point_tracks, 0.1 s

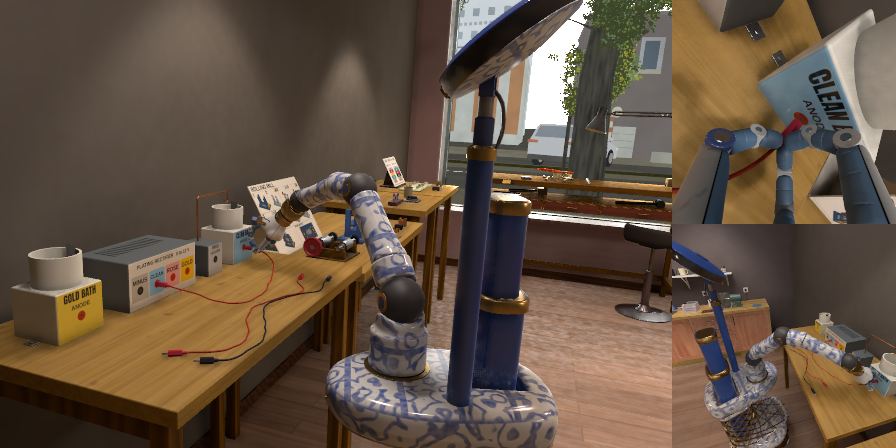R -282 82 1840, -68 62 40, 1 -53 85, 4, tips 0 -10 133, 8 5 131, -9 6 134. Base. Camera 1374, 4 -98 -20
0: (274.6, 225.3, 1.793)
1: (251.8, 249.2, 1.830)
2: (252.8, 245.1, 1.850)
3: (0.000, -0.010, 0.133)
4: (0.008, 0.005, 0.131)
5: (-0.009, 0.006, 0.134)
base: (0.000, 0.000, 0.000)

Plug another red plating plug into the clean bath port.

0: (273.9, 225.5, 1.794)
1: (251.1, 248.8, 1.833)
2: (251.9, 245.4, 1.850)
3: (0.000, -0.005, 0.130)
4: (0.006, 0.003, 0.130)
5: (-0.004, 0.002, 0.130)
